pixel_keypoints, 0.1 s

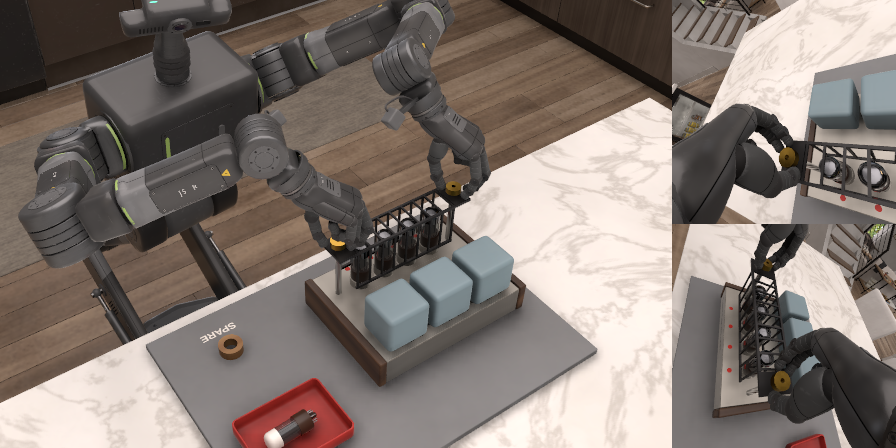R 2 24 1295, 0 74 67, 100 -5 4, 27, tips 15 26 124, 24 68 125, 7 67 125, -10 40 65, -21 39 59. L 194 -63 1389, 0 74 67, -94 -23 26, 27, tips 15 -26 124, 24 -69 125, 6 -68 125, -10 -40 66, -21 -39 59. Base. Camera 1076, -1 -74 -67

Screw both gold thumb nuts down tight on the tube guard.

R500432499488528495512517503t500503500i500496500m500495500r500500501l500500500 L622354499603442495628442504t500498500i500504500m500505500r500500500l500500500 B500500500
